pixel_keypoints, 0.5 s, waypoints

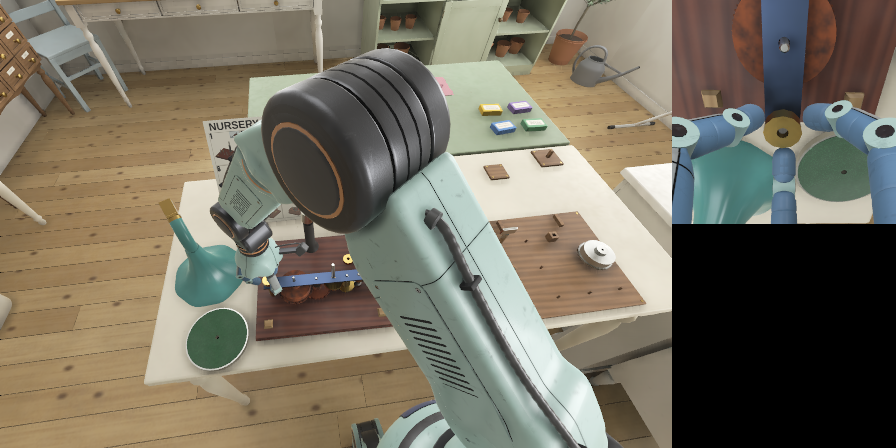R -158 128 728, 0 59 81, -39 75 -54, 32, tips 0 -24 146, 21 12 146, -20 12 146. Base. Head -8 54. Camera 759, 0 -59 -81

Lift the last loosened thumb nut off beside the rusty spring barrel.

R421541500444580481419581519t500499500i501501500m499500501 E499500
